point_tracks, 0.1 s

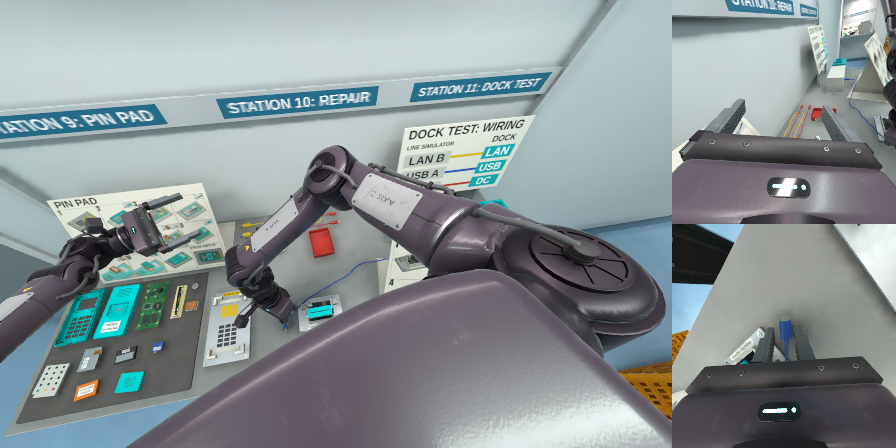R -150 295 680, 22 76 61, -84 -17 51, 27. L -396 -23 591, 81 -45 39, 55 81 -20, 110. Base. Camera 754, 0 -56 -83
0: (269.9, 298.1, 0.607)
1: (291.2, 323.3, 0.668)
2: (280.0, 317.2, 0.692)
10: (132.2, 235.5, 0.544)
11: (195.3, 234.5, 0.578)
12: (174.9, 194.9, 0.604)
base: (0.000, 0.000, 0.000)

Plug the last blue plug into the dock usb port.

0: (270.7, 299.2, 0.612)
1: (291.8, 324.2, 0.673)
2: (280.7, 318.1, 0.697)
10: (132.1, 235.5, 0.544)
11: (195.2, 234.5, 0.578)
12: (174.8, 194.8, 0.604)
